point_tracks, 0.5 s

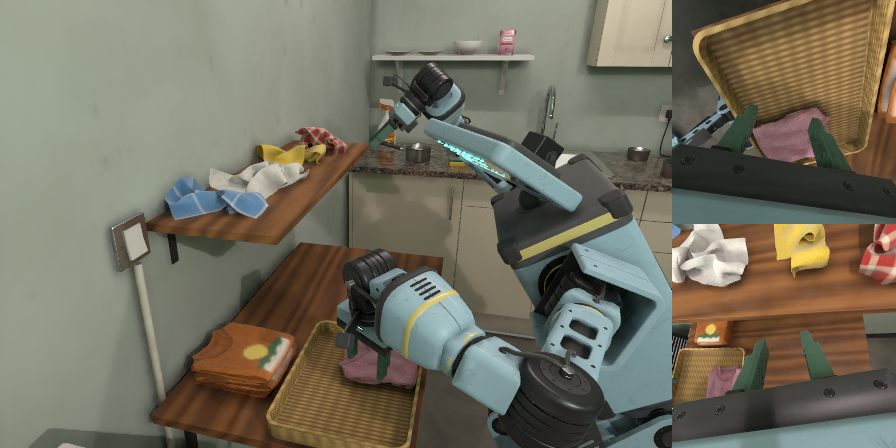R 101 -215 1214, -68 66 32, 8 -36 93, 40. L 58 257 865, 1 84 54, -72 -37 59, 62. Base. Camera 1491, -1 -93 -37
0: (407.1, 107.2, 1.176)
1: (373.5, 143.3, 1.186)
2: (373.7, 138.8, 1.242)
10: (367.8, 313.3, 0.800)
11: (349.7, 349.0, 0.889)
12: (382.9, 372.9, 0.841)
base: (0.000, 0.000, 0.000)

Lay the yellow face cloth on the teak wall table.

0: (377.9, 81.2, 1.173)
1: (349.9, 122.4, 1.195)
2: (354.0, 118.9, 1.250)
10: (367.7, 313.5, 0.800)
11: (349.6, 349.1, 0.889)
12: (382.8, 373.0, 0.841)
